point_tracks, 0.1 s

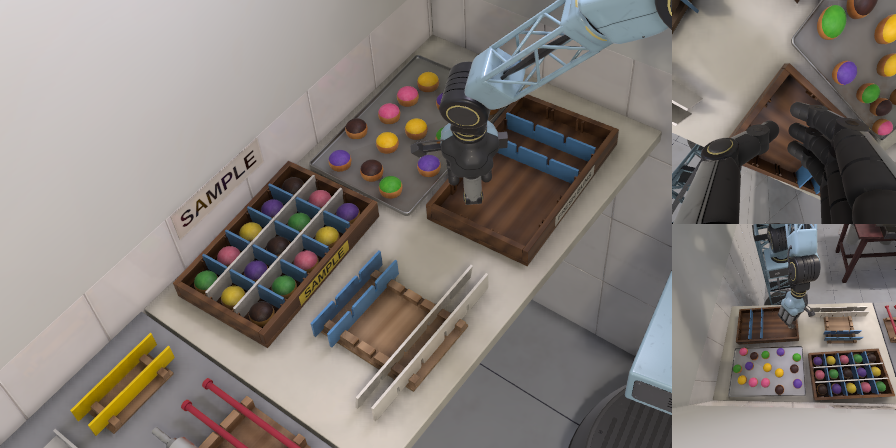R 251 -76 1831, 13 47 87, -2 -88 48, 12, tips 0 -19 176, 30 17 178, 0 17 178, -30 17 178. Base. Camera 1508, -13 -63 -77
0: (468.9, 147.1, 1.726)
1: (470.6, 189.5, 1.823)
2: (469.1, 174.7, 1.838)
3: (0.000, -0.019, 0.176)
4: (0.030, 0.017, 0.178)
5: (0.000, 0.017, 0.178)
6: (-0.030, 0.017, 0.178)
base: (0.000, 0.000, 0.000)

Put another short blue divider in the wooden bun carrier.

0: (455.1, 160.0, 1.711)
1: (457.1, 202.1, 1.808)
2: (452.9, 187.4, 1.824)
